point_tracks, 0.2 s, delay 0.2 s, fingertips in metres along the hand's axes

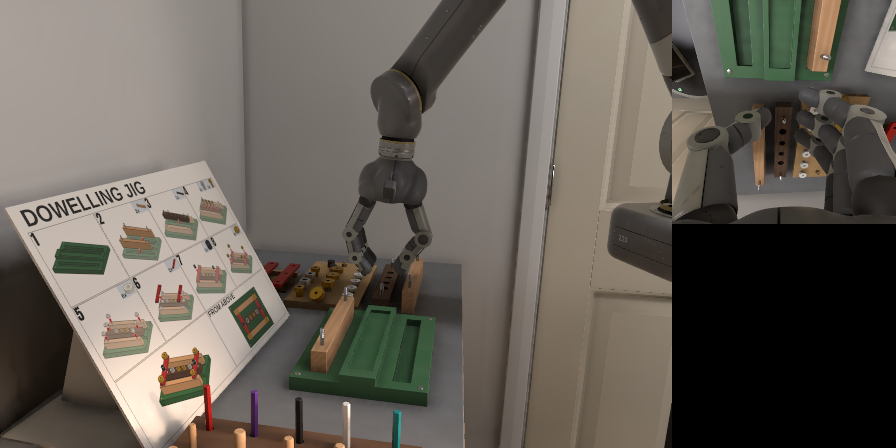R 82 60 971, -9 97 24, -97 -13 18, 32, tips 0 -28 176, 30 26 178, 0 27 178, -30 27 178. Base. Camera 1243, 2 -97 -23
0: (391.0, 189.5, 0.942)
1: (398.3, 260.6, 0.967)
2: (368.3, 256.2, 0.976)
3 thumb: (0.000, -0.028, 0.176)
4 index: (0.030, 0.026, 0.178)
5 middle: (0.000, 0.027, 0.178)
6 ring: (-0.030, 0.027, 0.178)
base: (0.000, 0.000, 0.000)

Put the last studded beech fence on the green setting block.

0: (412.2, 184.1, 1.024)
1: (419.3, 249.7, 1.047)
2: (391.5, 246.1, 1.057)
3 thumb: (0.000, -0.029, 0.176)
5 middle: (0.000, 0.026, 0.178)
